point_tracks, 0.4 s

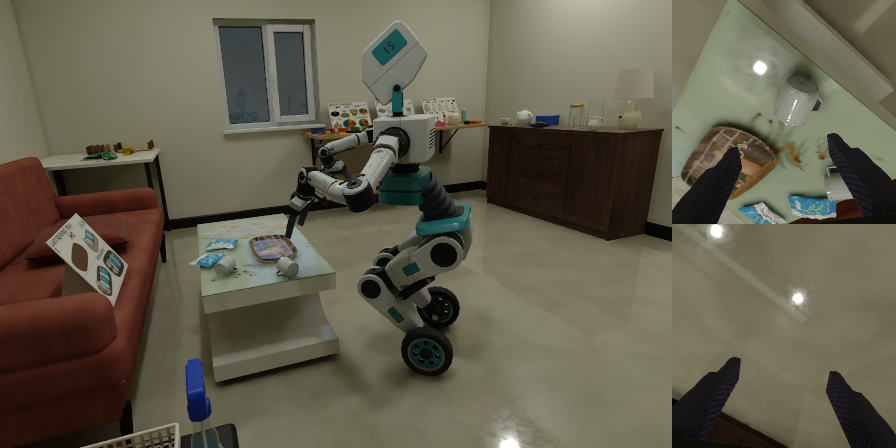R 62 -199 2224, 53 65 55, -73 1 69, 90. L -163 19 1645, -27 75 61, -42 48 -77, 90. Base. Camera 685, -5 -96 -28
0: (334.6, 170.0, 2.158)
1: (354.3, 185.2, 2.186)
2: (339.0, 186.8, 2.262)
10: (300.5, 204.3, 1.572)
11: (286.8, 234.5, 1.603)
12: (300.6, 221.1, 1.687)
base: (0.000, 0.000, 0.000)

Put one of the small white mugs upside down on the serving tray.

0: (334.6, 170.0, 2.158)
1: (354.3, 185.2, 2.186)
2: (339.0, 186.7, 2.262)
10: (302.0, 205.6, 1.576)
11: (282.3, 232.2, 1.604)
12: (301.6, 224.7, 1.686)
